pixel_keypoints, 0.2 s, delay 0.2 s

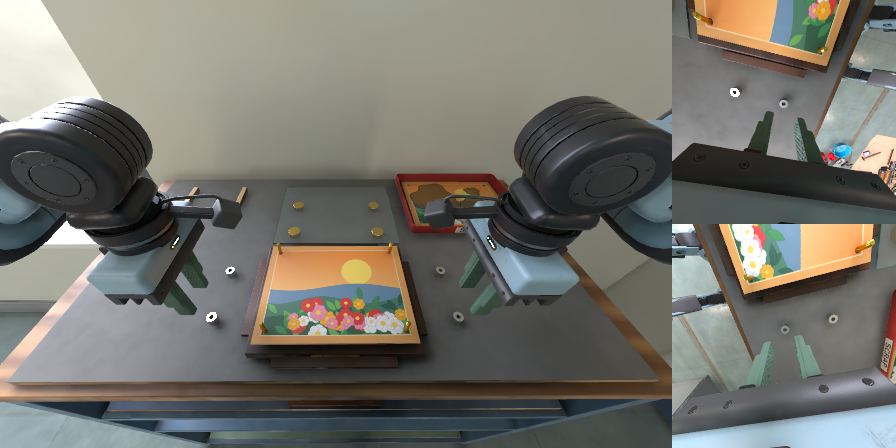R 192 96 332, 1 72 70, -1 -70 72, 30. L -199 96 333, -1 72 69, 0 69 -72, 30. Base. Head 0 44. Camera 401, 0 -72 -69

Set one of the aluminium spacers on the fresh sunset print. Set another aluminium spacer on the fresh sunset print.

R659560658631653626618607614 L339561649367655619380609608 B500500500 E499500
